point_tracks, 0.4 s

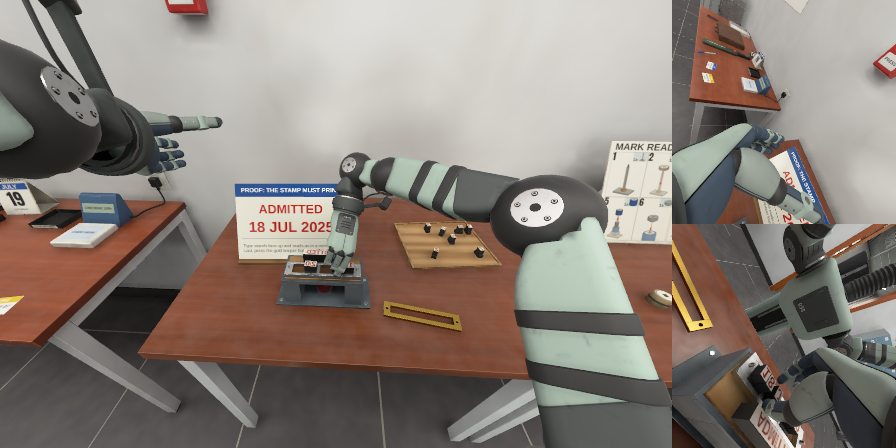R 3 88 477, -26 77 59, -6 59 -80, 14, tips 13 20 105, 13 58 105, 5 36 62, -8 34 55. L -200 -122 311, 38 -38 84, 87 -18 -47, 81, tips 13 10 103, 18 -89 104, 3 -89 105, -11 -90 102. Base. Camera 475, 0 -79 -61
0: (353.5, 221.0, 0.406)
1: (336.7, 258.7, 0.491)
2: (335.8, 270.8, 0.463)
3: (0.013, 0.020, 0.105)
4: (0.013, 0.058, 0.105)
5: (0.005, 0.036, 0.062)
6: (-0.008, 0.034, 0.055)
10: (73.0, 142.1, 0.210)
11: (213.1, 121.3, 0.287)
12: (171.7, 147.4, 0.334)
13: (0.013, 0.010, 0.103)
14: (0.018, -0.089, 0.104)
15: (0.003, -0.089, 0.105)
16: (-0.011, -0.090, 0.102)
base: (0.000, 0.000, 0.000)

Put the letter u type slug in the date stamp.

0: (360.9, 211.8, 0.397)
1: (342.6, 251.0, 0.483)
2: (341.0, 262.5, 0.456)
3: (0.012, 0.020, 0.105)
4: (0.012, 0.058, 0.105)
10: (72.5, 142.1, 0.210)
11: (212.8, 121.4, 0.287)
12: (171.4, 147.5, 0.334)
